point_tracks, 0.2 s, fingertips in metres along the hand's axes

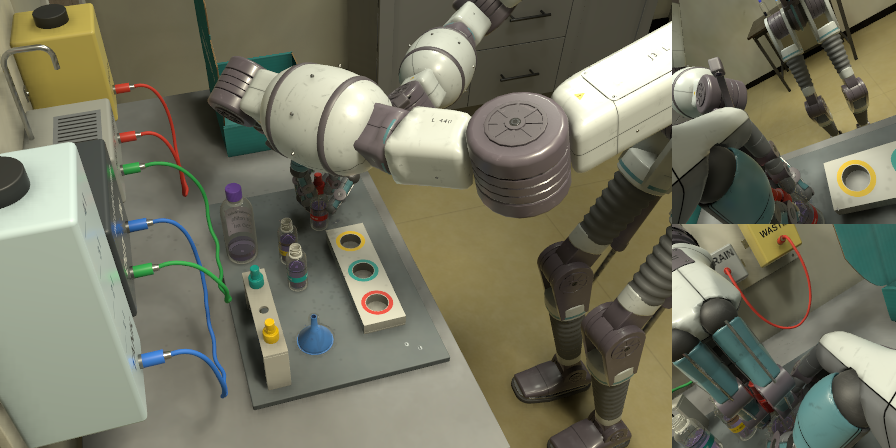R -29 -42 1287, -26 93 -27, -95 -20 24, 25, tips 22 34 153, 29 80 155, 5 79 155. L -29 -67 1249, 1 74 68, -85 36 -38, 12, tips 22 -41 153, 29 -72 155, 6 -77 155. Base. Camera 901, -2 -74 -67
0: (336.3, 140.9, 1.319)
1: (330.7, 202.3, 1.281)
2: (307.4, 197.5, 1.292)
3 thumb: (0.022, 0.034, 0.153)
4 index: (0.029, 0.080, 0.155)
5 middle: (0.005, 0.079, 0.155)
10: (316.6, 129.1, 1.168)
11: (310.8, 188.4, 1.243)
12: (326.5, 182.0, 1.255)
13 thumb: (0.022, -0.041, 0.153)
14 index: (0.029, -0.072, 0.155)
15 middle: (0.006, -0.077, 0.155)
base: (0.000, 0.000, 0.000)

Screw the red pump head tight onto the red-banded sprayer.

0: (336.7, 141.9, 1.319)
1: (327.2, 202.5, 1.284)
2: (311.7, 199.4, 1.291)
3 thumb: (0.024, 0.067, 0.142)
4 index: (0.029, 0.059, 0.148)
5 middle: (0.006, 0.067, 0.150)
10: (316.6, 129.3, 1.169)
11: (313.8, 187.3, 1.247)
12: (323.5, 183.3, 1.254)
13 thumb: (0.022, -0.042, 0.153)
14 index: (0.029, -0.071, 0.155)
15 middle: (0.006, -0.076, 0.155)
